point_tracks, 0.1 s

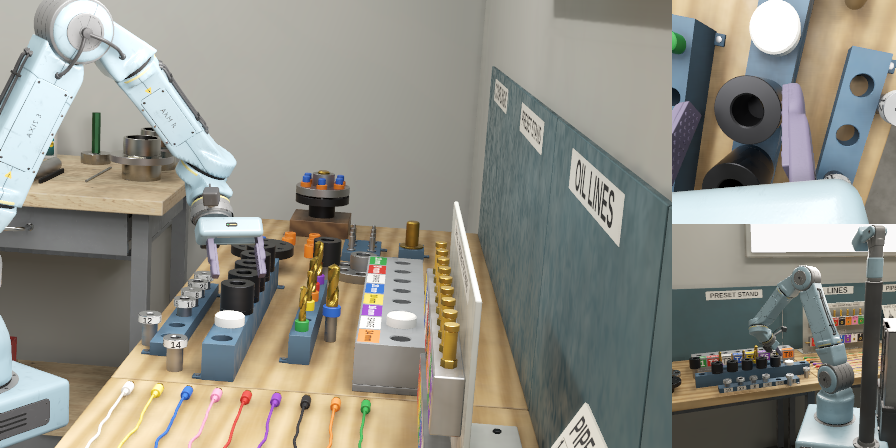R -187 73 1783, 16 88 -45, -95 0 -32, 64. Base. Camera 563, 6 -98 -20
0: (209.6, 202.9, 1.836)
1: (243.4, 268.4, 1.796)
2: (191.4, 269.3, 1.769)
base: (0.000, 0.000, 0.000)

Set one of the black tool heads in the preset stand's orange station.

0: (211.1, 212.4, 1.841)
1: (244.0, 277.9, 1.801)
2: (193.8, 278.9, 1.774)
